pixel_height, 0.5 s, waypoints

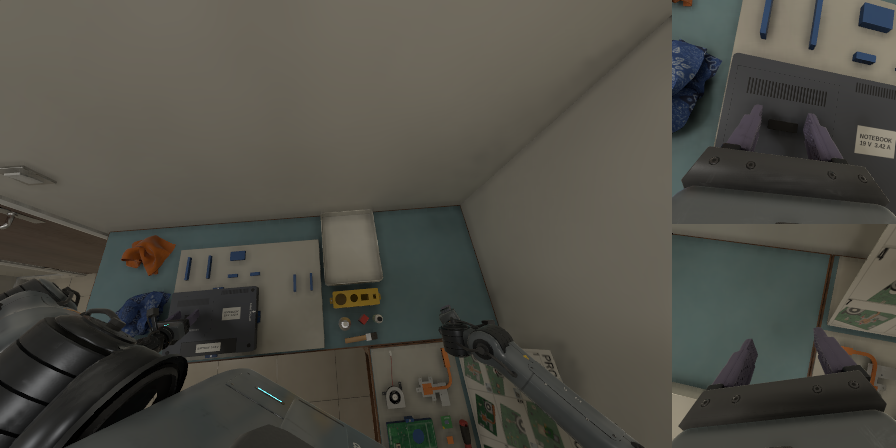R 400 837 -15, 43 88 19, 42 -1 -91, 80. L -569 938 4, -4 86 50, 100 0 9, 59. Base. Head 25 68. Camera 1015, 0 93 37, 100 0 0

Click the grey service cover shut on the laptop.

R453320178 L166307125500500500515 B500500500
